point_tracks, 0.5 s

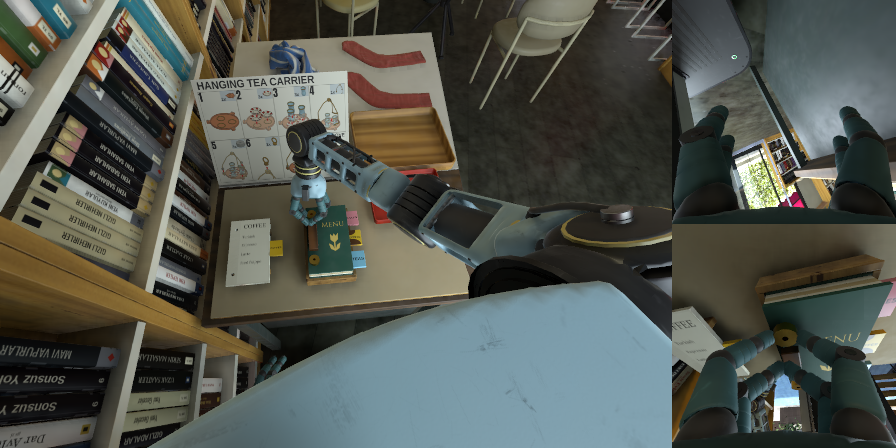R -69 -16 759, -3 76 65, 100 8 -4, 18, tips 19 -16 130, 19 19 131, -19 5 127, -19 -5 127. L -137 427 770, 52 -14 84, -30 -95 2, 112, tips 19 66 131, 19 -66 131, -19 -66 131, -19 66 131. Base. Head -27 60. Camera 1530, 0 -50 -87
0: (307.4, 177.4, 0.682)
1: (301.7, 216.3, 0.760)
2: (316.1, 217.4, 0.759)
3: (0.019, -0.016, 0.130)
4: (0.019, 0.019, 0.131)
5: (-0.019, 0.005, 0.127)
6: (-0.019, -0.005, 0.127)
10: (248.8, 414.8, 0.669)
11: (276.3, 359.3, 0.771)
12: (290.7, 407.0, 0.769)
13: (0.019, 0.066, 0.131)
14: (0.019, -0.066, 0.131)
15: (-0.019, -0.066, 0.131)
16: (-0.019, 0.066, 0.131)
base: (0.000, 0.000, 0.000)
head: (-0.475, 1.051)

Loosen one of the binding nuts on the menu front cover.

0: (300.9, 178.4, 0.680)
1: (308.4, 218.0, 0.757)
2: (316.2, 214.3, 0.763)
3: (0.019, 0.011, 0.116)
4: (0.019, -0.022, 0.105)
5: (-0.019, -0.021, 0.108)
6: (-0.019, 0.021, 0.108)
10: (248.9, 415.0, 0.669)
11: (276.4, 359.4, 0.771)
12: (290.8, 407.1, 0.769)
head: (-0.474, 1.049)
